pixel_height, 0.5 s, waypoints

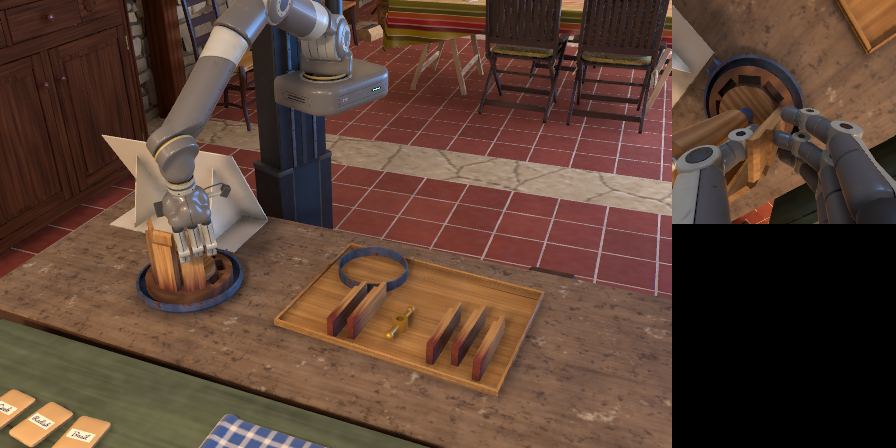R -338 802 1334, 1 98 18, 37 16 -91, 12, tips 0 -40 176, 30 4 174, 0 -5 167, -30 4 174. Base. Camera 957, -1 49 87, 100 2 0

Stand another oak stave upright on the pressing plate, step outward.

R195249154500500500515t500496500i500501501m500509507r500500500 B500500500
